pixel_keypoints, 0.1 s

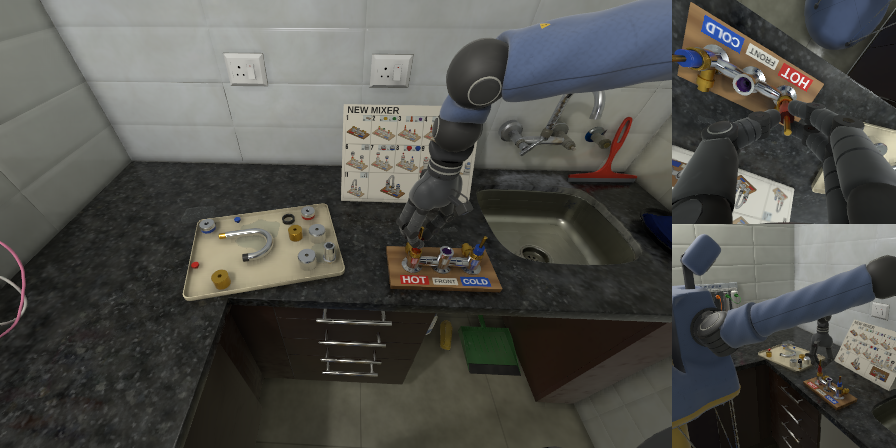R 201 27 675, -2 72 70, -92 26 -29, 8, tips 0 -16 176, 15 14 178, -15 15 178. Base. Head -6 44. Camera 619, 0 -72 -70

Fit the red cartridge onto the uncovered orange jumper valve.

R597458504587515502580519505t500512495i500491497m500490496 B500500500 E501500
